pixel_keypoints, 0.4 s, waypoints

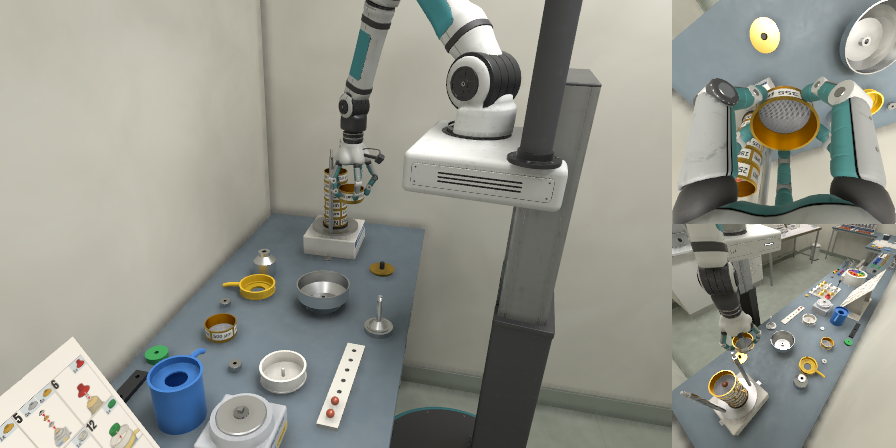R 47 -101 1416, -1 91 40, -100 -5 7, 74, tips 0 -44 147, 43 -13 147, 27 37 146, -26 37 147, -42 -14 146. Base. Camera 749, 1 -91 -41

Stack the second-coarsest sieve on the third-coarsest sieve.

R536360545547417541522415546t500512497i484505496m491487496r510486496l515505496 B500500500
